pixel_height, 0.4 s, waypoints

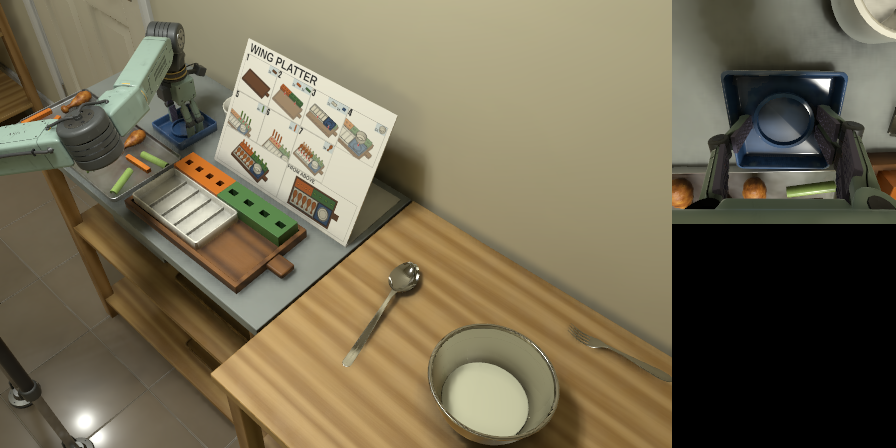R -381 1015 1277, 0 100 0, 72 0 -70, 80. Base. Camera 1035, 0 74 68, 100 0 0

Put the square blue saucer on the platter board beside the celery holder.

R184123020501500500485 B500500500
